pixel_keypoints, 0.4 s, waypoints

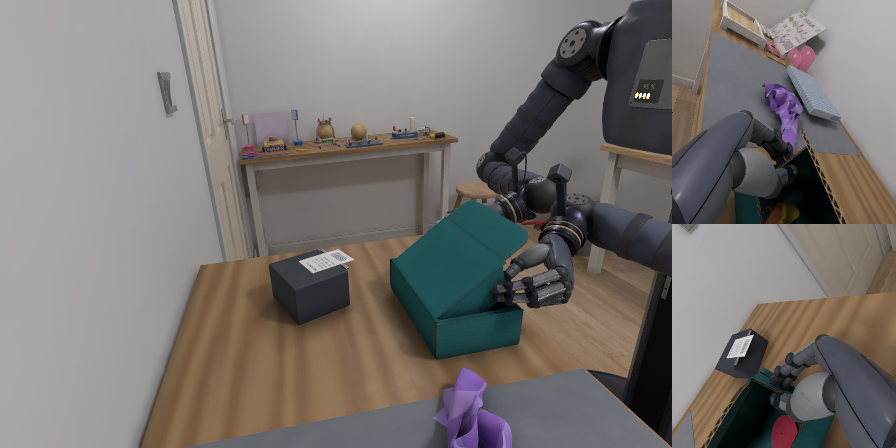R 208 31 757, -69 54 -48, -59 -3 81, 4, tips 15 36 125, 26 54 125, 9 56 126, -11 43 56, -22 42 51. L 244 97 576, -91 42 4, -16 -42 89, 0, tips 16 -39 124, 24 -52 125, 8 -52 125, -10 -43 56, -22 -41 51. Base. Camera 413, -7 -93 -37

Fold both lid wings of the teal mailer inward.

R637479502615528489596526511t500491500i500515500m499511499r500499504l501499503 L735553507657596510665609503t500481492i498508497m498510494r500500500l500500500 B500500500
